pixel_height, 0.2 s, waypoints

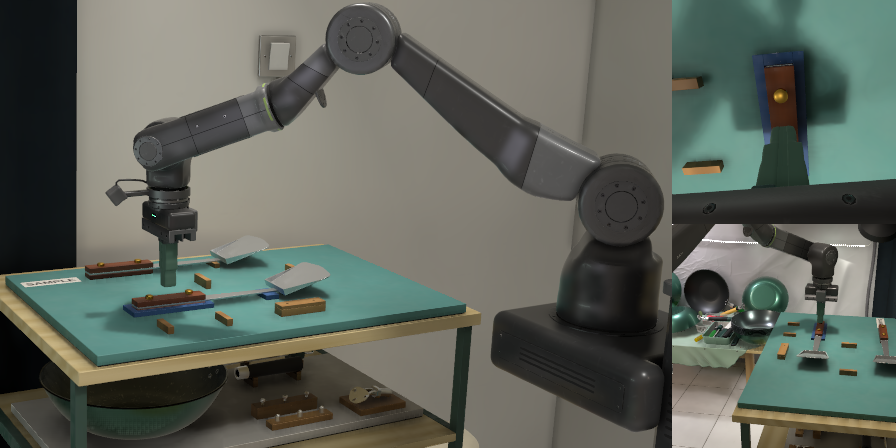R -248 496 1758, 2 100 -1, -53 1 85, 0. Base. Camera 565, 1 22 98, 100 -5 0

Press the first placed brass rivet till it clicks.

R185279064500500500501 B500500500
